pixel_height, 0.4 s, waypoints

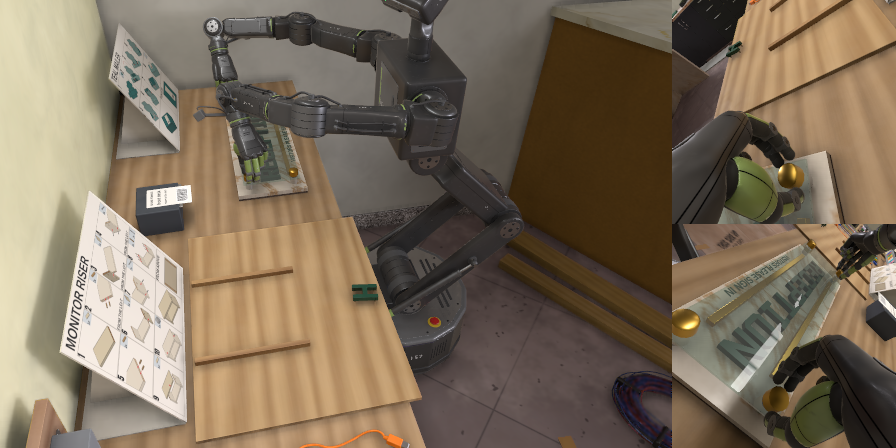R -341 918 1747, 1 100 0, 36 -1 -93, 29, tips 15 25 124, 24 69 125, 6 69 125, -10 40 66, -21 39 60. L -234 919 1288, -1 100 0, -52 0 86, 29, tips 15 -25 125, 24 -69 125, 6 -69 126, -10 -40 66, -22 -39 59. Base. Camera 984, 1 65 76, 100 -1 0

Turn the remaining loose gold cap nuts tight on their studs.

R232095065500510500491t500504500i500494500m500495500r500500499l500500500 L247174064500510500489t500494500i500506500m500505499r500500499l500500499 B500500500
